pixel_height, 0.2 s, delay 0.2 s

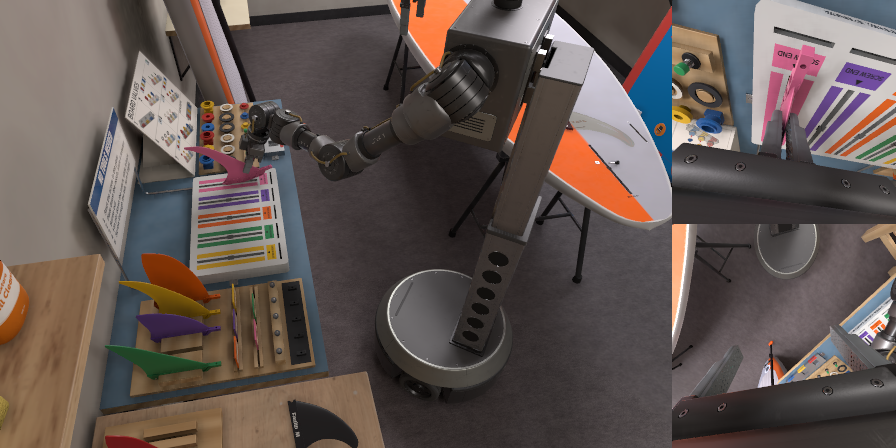R 200 598 1317, 0 100 0, -46 0 -89, 110. L -301 1022 1211, -39 92 -6, 17 0 -99, 7. Base. Camera 1105, -1 73 68, 100 1 0

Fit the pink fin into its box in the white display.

R411020507 L246169074500500501493 B500500500
